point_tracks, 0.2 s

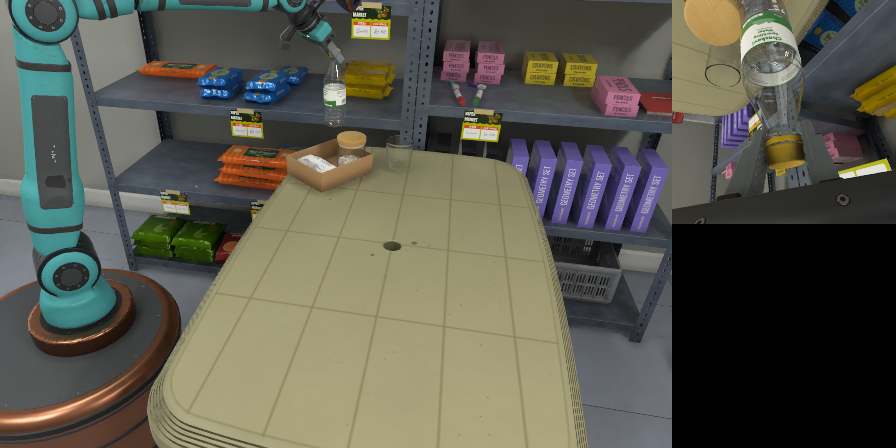R -1 -467 1444, 54 47 69, -54 -44 72, 31. Camera 1405, 0 -85 -53
0: (309.7, 24.2, 1.361)
1: (339.5, 57.8, 1.426)
2: (329.8, 54.0, 1.463)

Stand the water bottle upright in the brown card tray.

0: (310.3, 33.1, 1.373)
1: (338.9, 65.6, 1.442)
2: (330.9, 62.3, 1.472)
